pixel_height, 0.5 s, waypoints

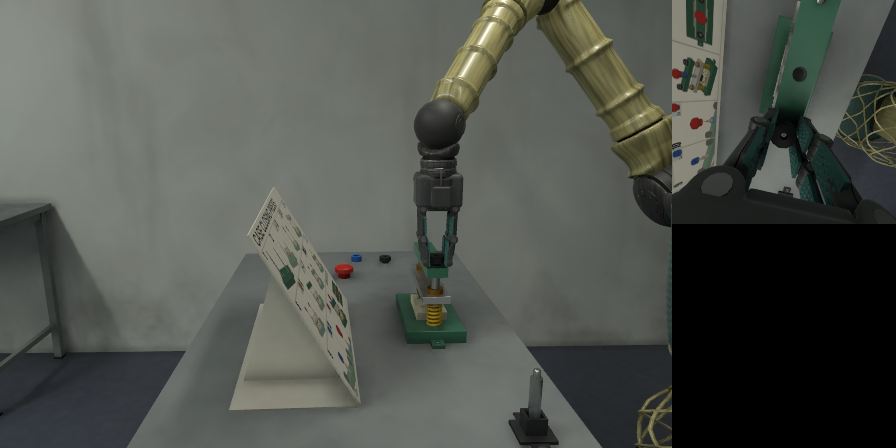R 178 274 940, 0 100 0, 100 0 -4, 27. Camera 439, 0 22 97, 100 2 0

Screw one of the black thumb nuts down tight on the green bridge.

R436252165500557500515
